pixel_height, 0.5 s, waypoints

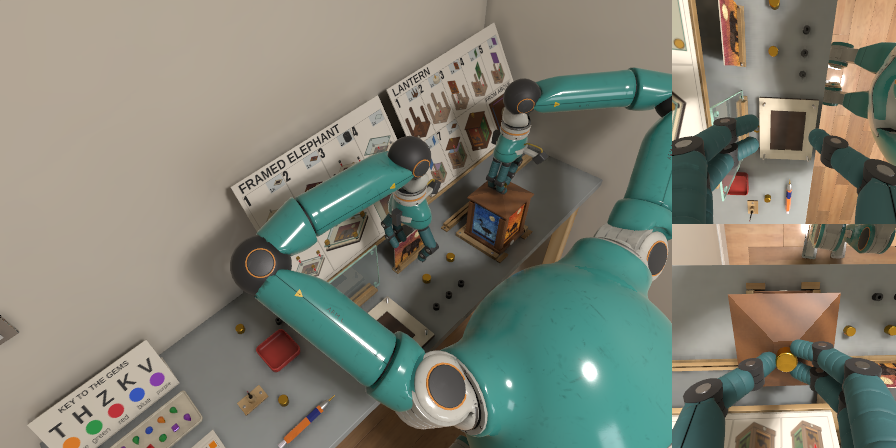R 305 795 829, -3 100 -1, -72 -3 -69, 11, tips 0 -15 145, 12 14 146, -12 12 146. L 60 739 609, 0 100 1, 66 1 -75, 45, tips 0 31 145, 12 -31 146, -12 -31 147. Base. Camera 975, -9 73 68, 99 12 0

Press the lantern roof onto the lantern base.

R502184173500500500489t500510496i500492497m500493498 L409246236500500500501t500500500i500500500m500499500 B500500500
